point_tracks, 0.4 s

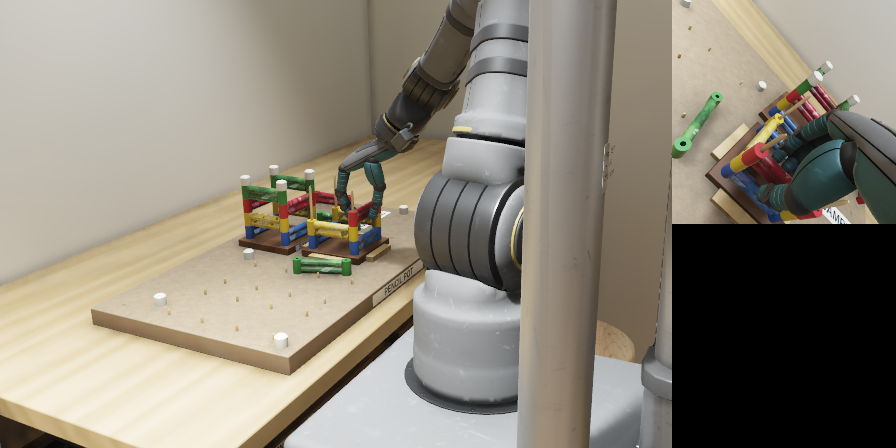R 38 -19 1139, 4 96 29, -88 -10 47, 23, tips 12 22 105, 18 57 106, 3 57 106. Base. Camera 1230, -5 -95 -31
0: (358.2, 129.8, 1.105)
1: (373.8, 211.3, 1.129)
2: (348.1, 208.6, 1.149)
3: (0.012, 0.022, 0.105)
4: (0.018, 0.057, 0.106)
5: (0.003, 0.057, 0.106)
base: (0.000, 0.000, 0.000)

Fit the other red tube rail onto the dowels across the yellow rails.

0: (357.3, 111.2, 1.097)
1: (373.5, 193.7, 1.121)
2: (346.8, 191.2, 1.142)
3: (0.012, 0.021, 0.104)
4: (0.018, 0.058, 0.106)
